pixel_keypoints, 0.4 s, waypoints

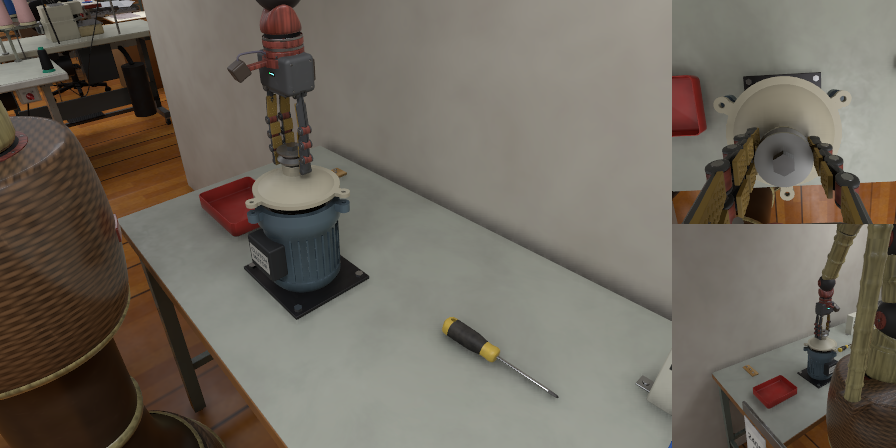R -74 -119 830, 4 83 55, 61 42 -67, 54. Base. Camera 623, -5 -83 -55

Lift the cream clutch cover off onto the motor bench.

R458262502454357498474372506 B500500500
